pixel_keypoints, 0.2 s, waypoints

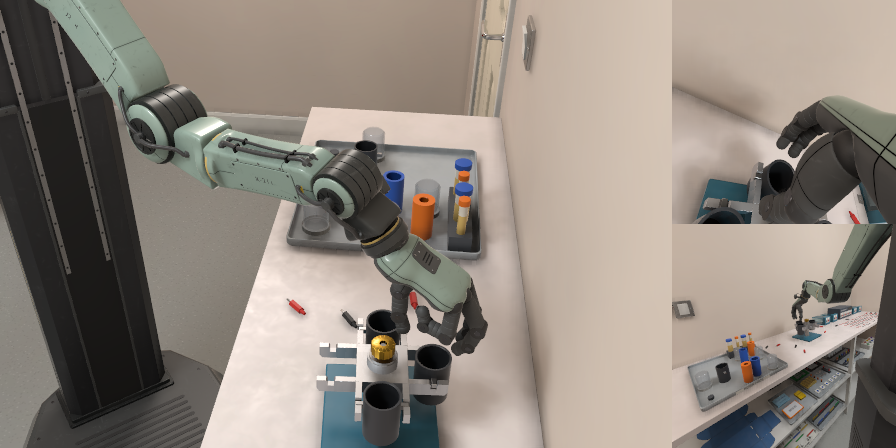R 137 152 1039, 0 81 58, 93 22 -31, 63, tips 20 14 149, 31 97 150, 8 97 150, -13 48 79. Base. Camera 883, 0 -81 -58

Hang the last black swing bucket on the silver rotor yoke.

R587492574556581564607594575t500501500i500500500m500499500r500500500 B500500500
